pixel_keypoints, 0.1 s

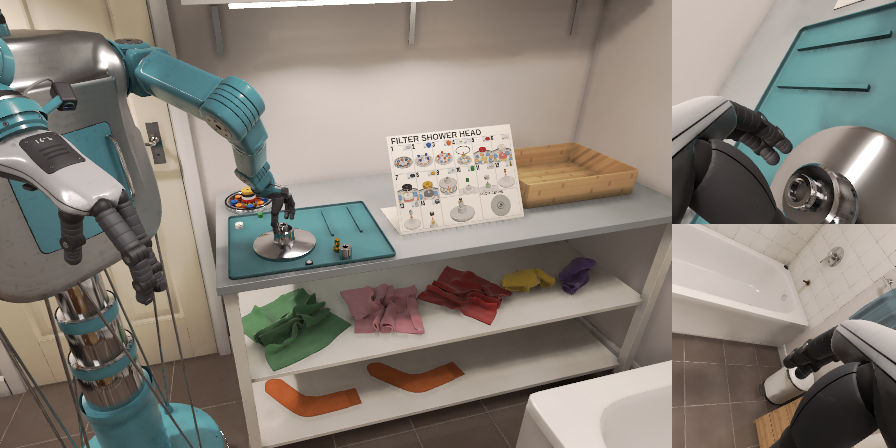R -222 43 434, 3 88 47, 88 20 -43, 96, tips 15 -12 123, 21 106 124, 4 106 125. L -152 -7 1263, 3 88 47, -32 45 -83, 72, tips 15 -3 125, 24 -90 126, 6 -90 125. Base. Camera 1465, -3 -88 -47

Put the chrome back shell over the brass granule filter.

R237390500 L442446507439516504454492510t500500500i500500500m500500500 B500500500
